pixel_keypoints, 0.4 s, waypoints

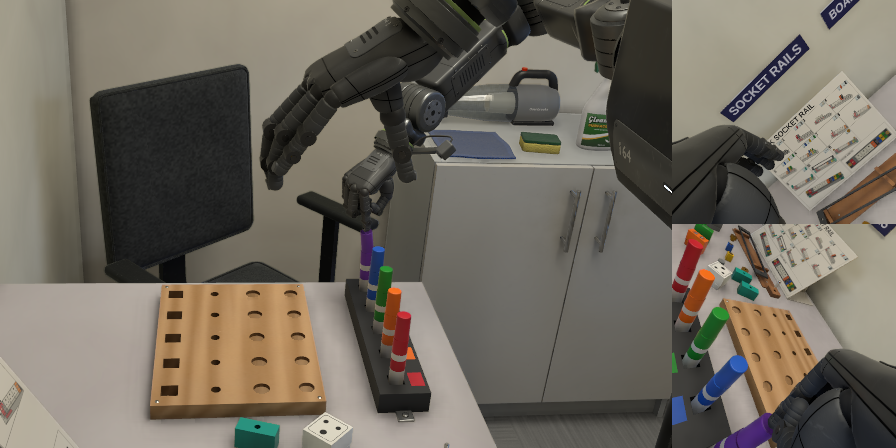R 49 1 1320, -9 90 42, -73 23 -64, 0, tips 18 37 67, 14 41 105, 5 36 63, -8 34 56, -19 32 50. L 4 -41 620, -8 90 44, 99 1 15, 81, tips 13 10 103, 18 -89 104, 3 -90 105, -11 -90 102, -24 -88 86. Base. Camera 720, 7 -90 -43

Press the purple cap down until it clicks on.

R543403512535508508526510507t500500500i497524503m500500501r500500500l500500501 L514173503566418502433414502 B500500500
